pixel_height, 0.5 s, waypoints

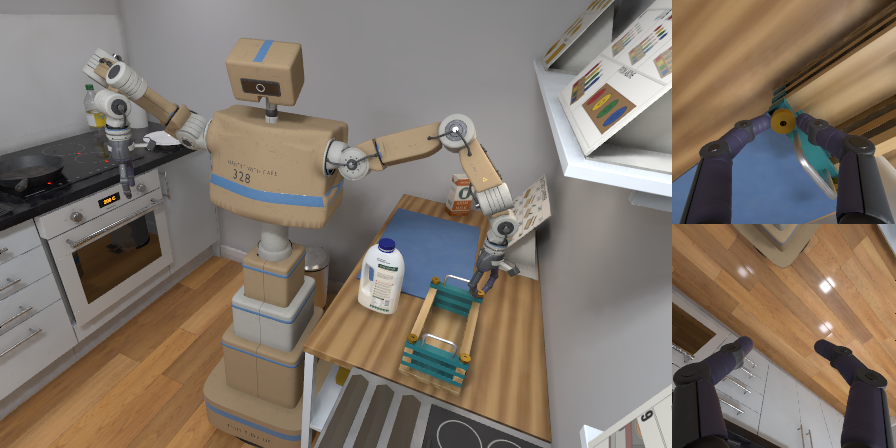R -558 506 1015, 0 100 0, 32 0 -95, 62, tips 0 -40 146, 0 39 147. L 476 707 885, 0 100 0, -85 0 -53, 24, tips 0 20 146, 0 -20 147. Base. Camera 837, 4 50 87, 100 -7 0

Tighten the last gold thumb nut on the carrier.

R129187331500500500500t500500500i500500500 L479290131500386499504t500503500i500498500 B500500500
